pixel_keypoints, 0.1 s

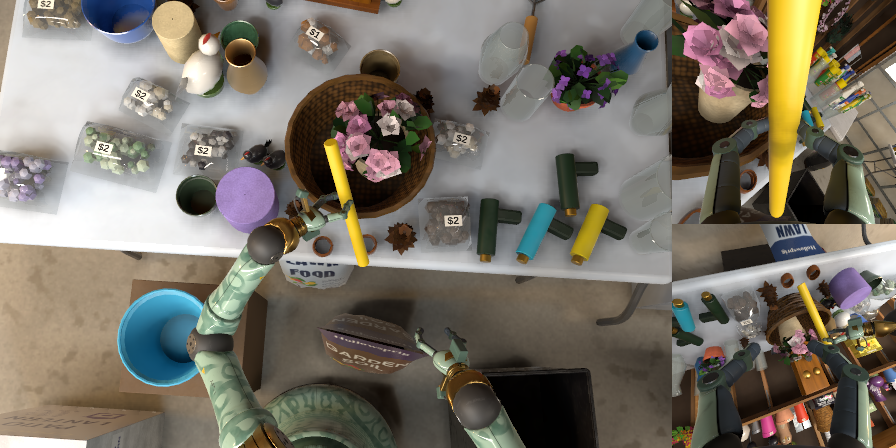R 164 180 1080, -22 -48 85, -96 -5 -27, 37, tips 0 -24 97, 0 24 97. L 17 -45 1192, 79 -47 39, 59 43 -68, 15, tips 0 13 93, 0 -13 96. Camera 1389, 0 -19 -98

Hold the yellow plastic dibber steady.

R626724523611644515577652514t500500500i500500500 L466533515524497515517487506t500469477i500540446
